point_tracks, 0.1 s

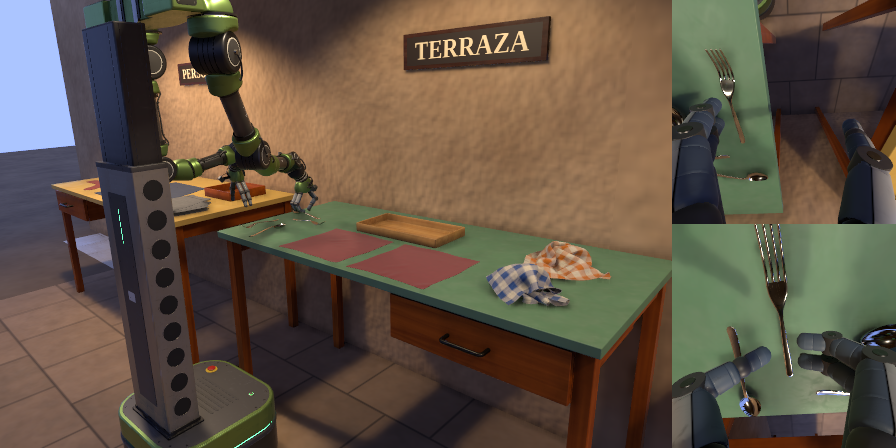R -133 -53 2150, 4 96 26, -70 22 -69, 25, tips 0 -21 129, 12 21 131, -12 21 131. L -421 -104 2179, 10 94 32, -60 -20 77, 126, tips 0 75 145, 12 -74 147, -12 -74 147. Base. Camera 1355, -4 -96 -26
0: (302.8, 183.6, 2.119)
1: (308.2, 209.8, 2.166)
2: (300.6, 211.9, 2.135)
3: (0.000, -0.021, 0.129)
4: (0.012, 0.021, 0.131)
5: (-0.012, 0.021, 0.131)
10: (234.6, 172.8, 2.141)
11: (231.7, 196.8, 2.236)
12: (246.8, 202.2, 2.123)
13: (0.000, 0.075, 0.145)
14: (0.012, -0.074, 0.147)
15: (-0.012, -0.074, 0.147)
base: (0.000, 0.000, 0.000)

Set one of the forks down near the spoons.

0: (302.7, 184.0, 2.120)
1: (308.1, 210.2, 2.167)
2: (300.5, 212.3, 2.136)
3: (0.000, -0.022, 0.129)
